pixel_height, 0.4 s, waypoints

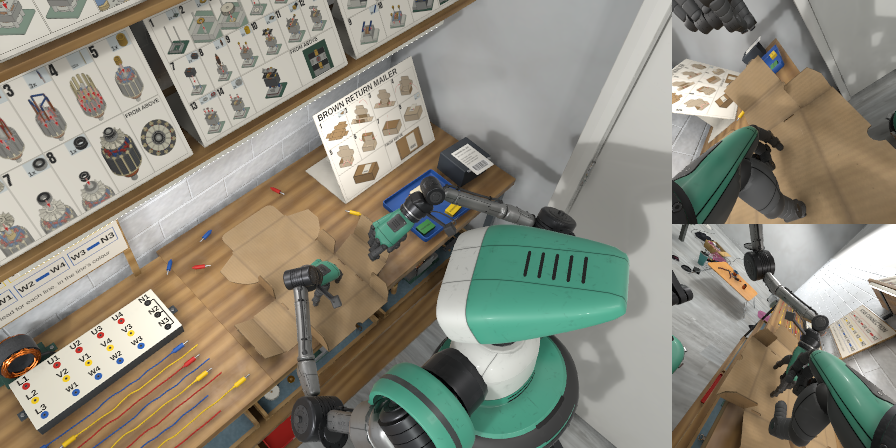R 137 1257 874, -21 98 3, -78 -15 -61, 16, tips 17 25 106, 17 69 107, 6 44 74, -10 40 66, -21 39 59. L -5 1394 847, -6 100 5, -62 0 -78, 54, tips 15 0 125, 15 -93 125, 6 -43 74, -10 -40 66, -21 -39 60. Base. Camera 1410, 1 79 61, 100 -1 0

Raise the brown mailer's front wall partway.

R382278088508499507499t500500500i500500500m500500499r500500500l501499500 L325293001499500499497t501495500i500498500m500500500r500500500l500500500 B500500500
